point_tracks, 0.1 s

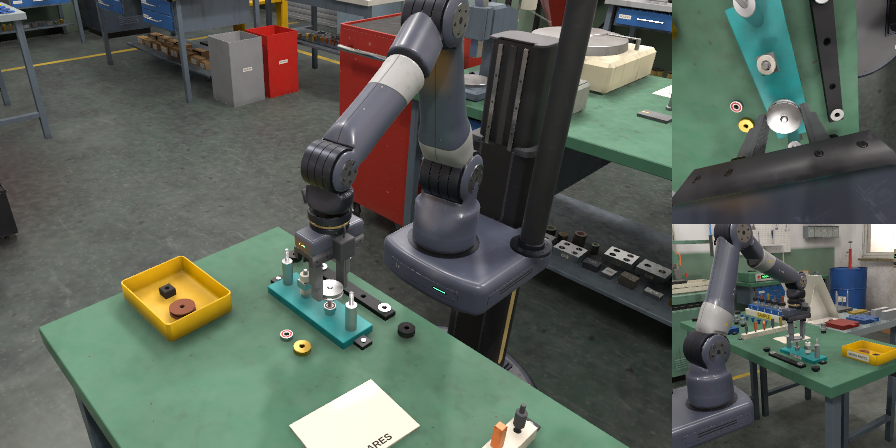R -11 106 969, 0 86 51, 74 -34 58, 45. Base. Camera 1475, 1 -86 -51
0: (328.6, 224.5, 0.908)
1: (314.0, 292.9, 0.950)
2: (342.7, 277.7, 0.987)
base: (0.000, 0.000, 0.000)

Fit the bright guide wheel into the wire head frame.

0: (328.5, 227.8, 0.910)
1: (316.3, 294.7, 0.955)
2: (340.5, 281.7, 0.987)
